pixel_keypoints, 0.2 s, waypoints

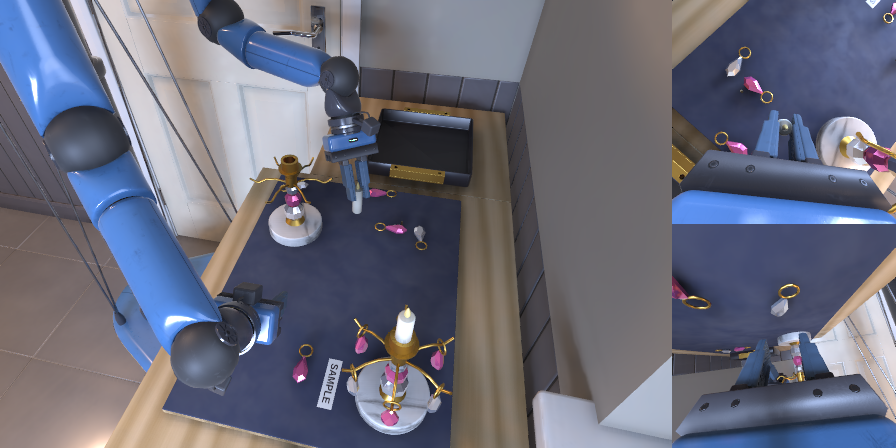R -113 122 719, 16 -11 98, -98 -14 14, 42. L 44 -63 886, 18 94 28, -94 25 -23, 18. Base. Camera 668, 0 -71 -71

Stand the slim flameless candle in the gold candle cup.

R403646500 L503332465507426472517424467 B500500500
